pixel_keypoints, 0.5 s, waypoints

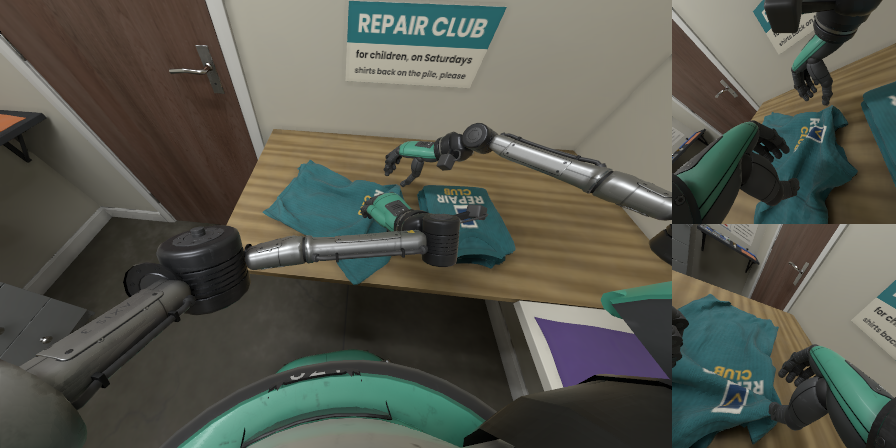R 173 -136 643, -22 52 82, -72 -66 22, 38, tips 15 20 124, 21 73 125, 4 73 125, -13 74 122, -28 76 109. L 120 -7 549, -3 34 94, 39 87 -30, 38, tips 15 -20 125, 21 -73 126, 4 -74 126, -12 -73 122, -28 -76 109. Base. Head -9 49. Camera 534, 1 -59 -81

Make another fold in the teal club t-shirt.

R584397360569464379559433409t500500500i500500500m500500500r499499500l500500500 L479409548484470530486436541t500501500i500500500m500499500r500500501l500500500 B500500500
